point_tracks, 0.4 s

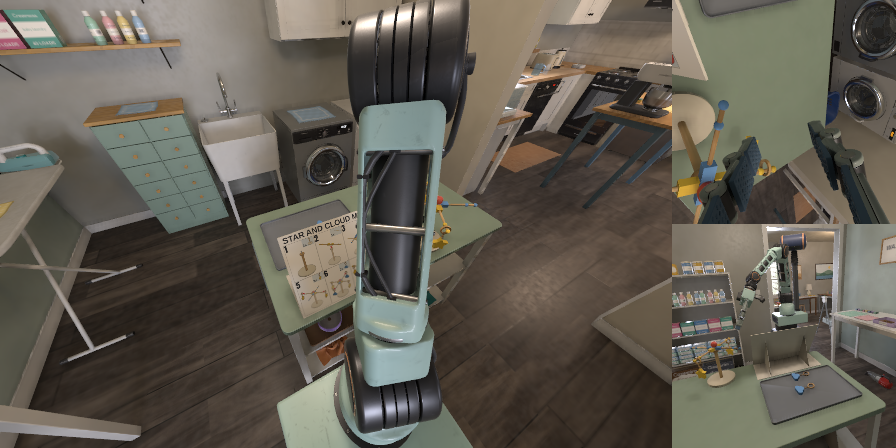R 225 -181 798, 15 11 98, -54 -82 17, 54. Base. Head -27 44. Camera 1589, 0 -72 -70
0: (403.3, 159.2, 0.680)
1: (404.2, 180.5, 0.792)
2: (392.1, 164.3, 0.805)
base: (0.000, 0.000, 0.000)
head: (-0.470, 0.769)

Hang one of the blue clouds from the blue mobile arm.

0: (377.5, 152.4, 0.705)
1: (388.7, 168.7, 0.812)
2: (368.3, 167.9, 0.829)
